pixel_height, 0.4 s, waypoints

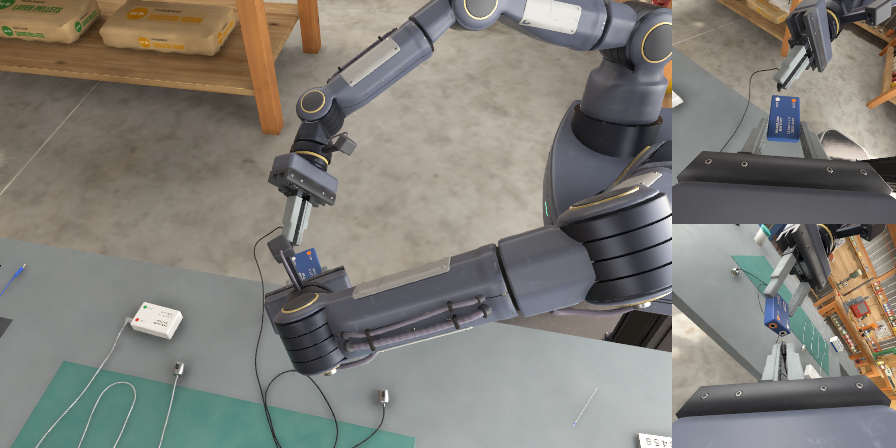R -112 675 573, -22 38 -90, -61 -77 -18, 7. L -81 669 481, -11 63 77, 95 -16 27, 44. Camera 783, -5 75 66, 100 6 0

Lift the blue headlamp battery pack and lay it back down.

R292240109500500500493 L308280114500500500491
